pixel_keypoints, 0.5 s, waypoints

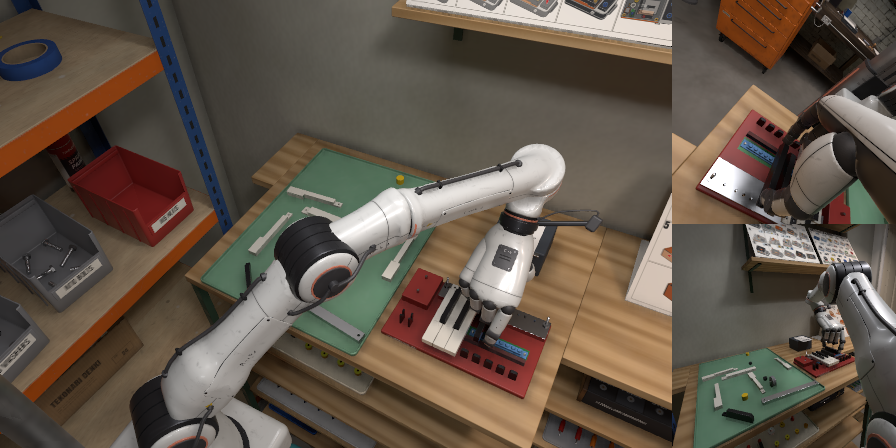R 315 182 976, 11 65 75, -53 68 -51, 54, tips 22 16 176, 21 118 178, 9 63 89, -15 61 79, -31 60 72. Base. Camera 1801, -9 -69 -71

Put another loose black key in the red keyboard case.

R669591508665625503655660511t500509499i501490499m500500500r500501500l501500500 B500500500
